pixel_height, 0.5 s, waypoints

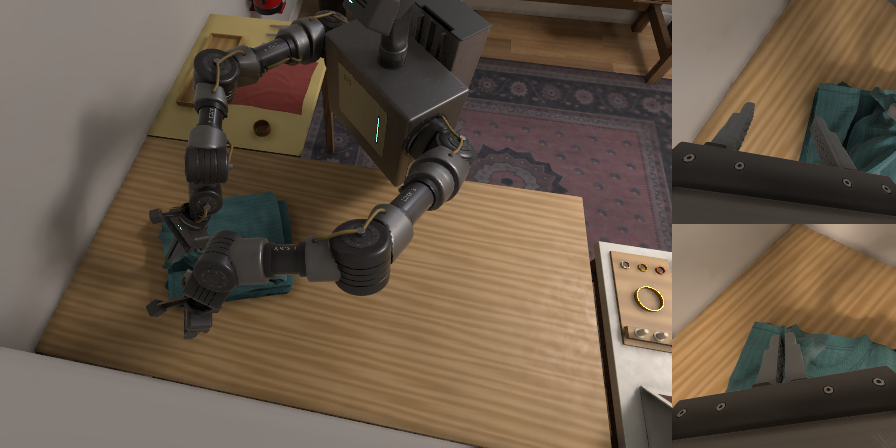R -429 866 360, -56 71 -42, -64 -5 77, 5. L -352 843 201, -49 87 -8, -17 0 99, 70. Base. Camera 1016, -2 89 46, 100 3 0

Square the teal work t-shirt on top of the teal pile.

R168278113499500503495 L188316173 B500500500
